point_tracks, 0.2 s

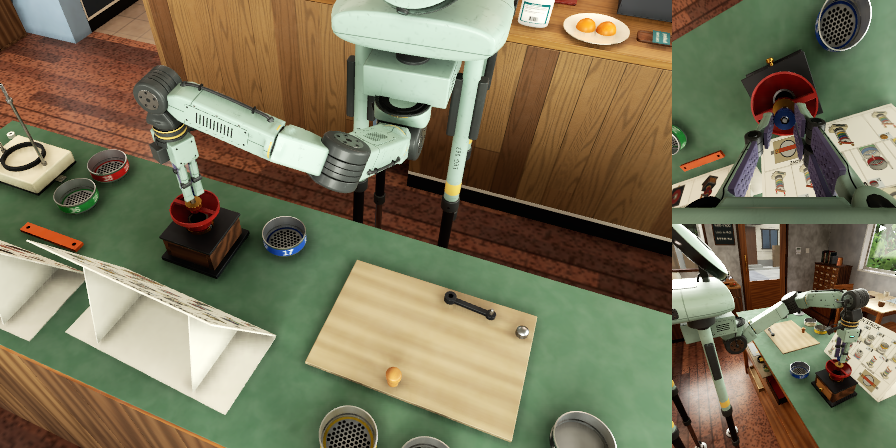R -324 -82 1179, 2 68 73, 69 52 -50, 26. Base. Camera 1812, -2 -68 -74
0: (173.9, 142.2, 1.091)
1: (181.4, 180.4, 1.190)
2: (192.8, 190.6, 1.167)
base: (0.000, 0.000, 0.000)

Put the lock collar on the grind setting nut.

0: (174.6, 144.3, 1.094)
1: (183.3, 183.4, 1.191)
2: (191.9, 191.1, 1.174)
